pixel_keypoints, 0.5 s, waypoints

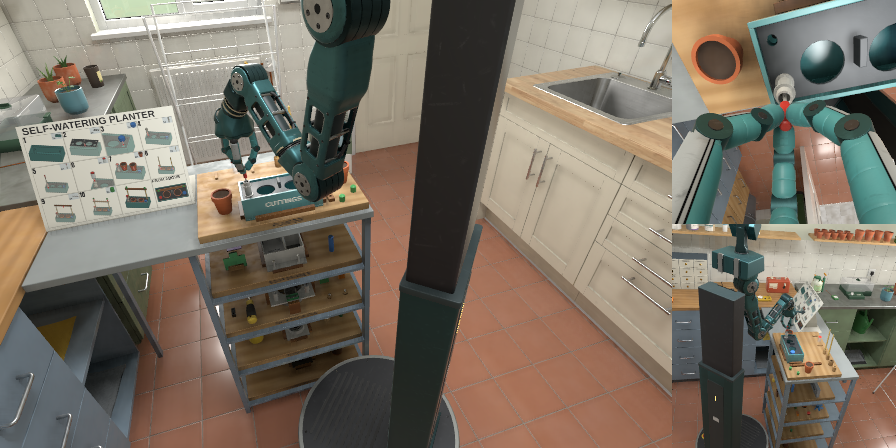R -246 -152 1011, 3 79 62, 90 24 -36, 4, tips 0 -9 152, 10 6 152, -10 6 152. Base. Camera 661, -4 -79 -61

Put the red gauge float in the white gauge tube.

R400364520406426517410428520t500510494i486492491m514492491 B500500500
